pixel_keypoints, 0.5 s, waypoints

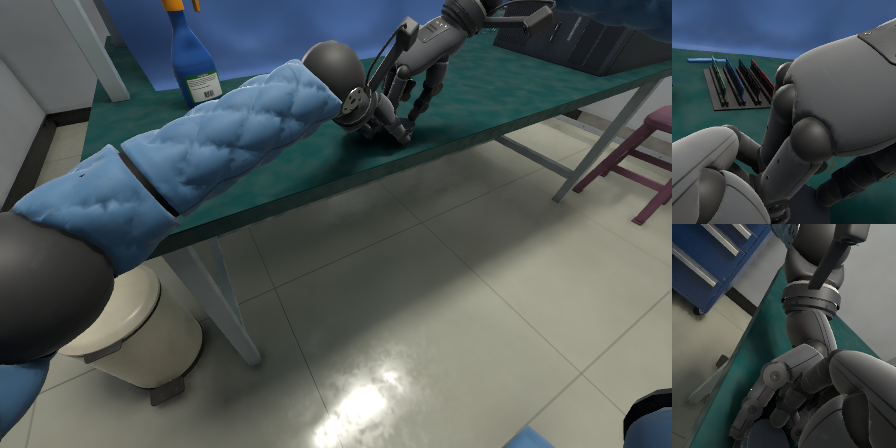R 115 -188 454, -8 59 80, -95 20 -24, 13, tips 16 26 123, 25 67 125, 6 44 72, -13 40 65. L 106 -165 474, 71 33 63, 34 61 -71, 19, tips 17 -21 123, 26 -69 125, 6 -45 63, -14 -43 56. Camera 244, 0 -69 -73

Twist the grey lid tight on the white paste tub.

R583216563572343498561340530t502513497i499486496m500500497r500501498 L513297501561366514554359491t506463487i497536483m500500500r500500500
